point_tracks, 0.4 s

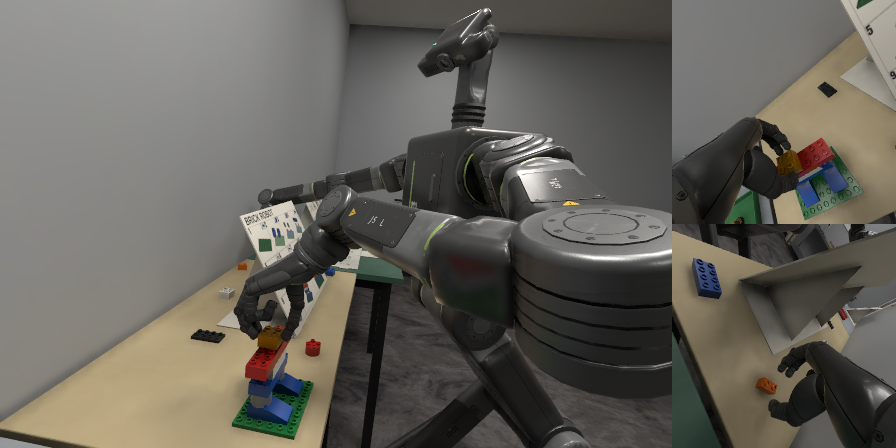R -255 118 1245, -25 96 10, 37 19 -91, 42, tips 15 18 124, 24 75 125, 6 75 125, -10 41 66, -21 39 60. L -103 168 534, -10 98 16, 98 12 -13, 34, tips 15 -22 125, 24 -72 125, 6 -71 126, -10 -40 66, -21 -39 59. Base. Camera 390, 10 -98 -16
0: (273.2, 223.5, 1.234)
1: (264.3, 252.6, 1.274)
2: (267.3, 257.2, 1.217)
3: (0.015, 0.018, 0.124)
4: (0.024, 0.075, 0.125)
5: (0.006, 0.075, 0.125)
6: (-0.010, 0.041, 0.066)
7: (-0.021, 0.039, 0.060)
10: (275.5, 255.7, 0.515)
11: (286.7, 331.8, 0.530)
12: (253.8, 326.4, 0.537)
13: (0.015, -0.022, 0.125)
14: (0.024, -0.072, 0.125)
15: (0.006, -0.071, 0.126)
16: (-0.010, -0.040, 0.066)
17: (-0.021, -0.039, 0.059)
base: (0.000, 0.000, 0.000)

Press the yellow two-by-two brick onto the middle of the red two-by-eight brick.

7: (-0.021, 0.039, 0.059)
10: (275.4, 256.9, 0.514)
11: (284.6, 332.8, 0.530)
12: (255.6, 328.0, 0.536)
13: (0.015, -0.024, 0.124)
14: (0.024, -0.066, 0.125)
15: (0.006, -0.068, 0.125)
16: (-0.010, -0.040, 0.065)
